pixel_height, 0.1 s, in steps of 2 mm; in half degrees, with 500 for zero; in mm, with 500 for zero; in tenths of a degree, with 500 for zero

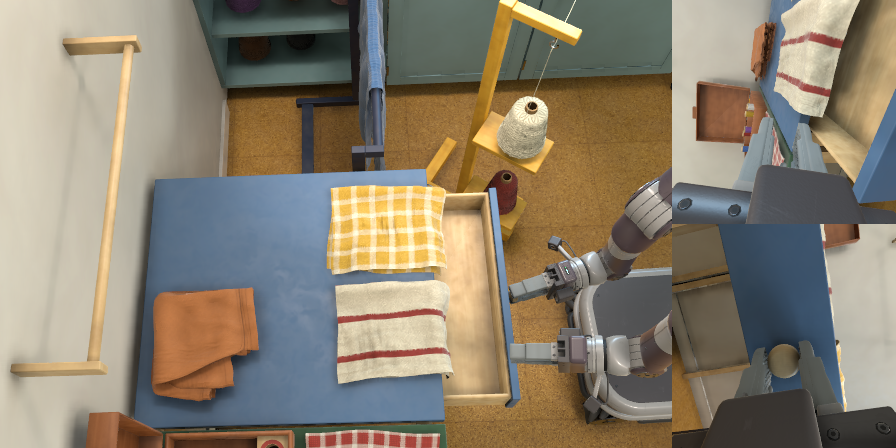R 311 1524 501, -96 3 -29, -3 -100 0, 30. L 273 1376 335, -97 23 9, 23 97 1, 22. Base. Camera 2246, -4 91 40, 100 5 0

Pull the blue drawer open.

R523290361501500500494 L516352435500500500500
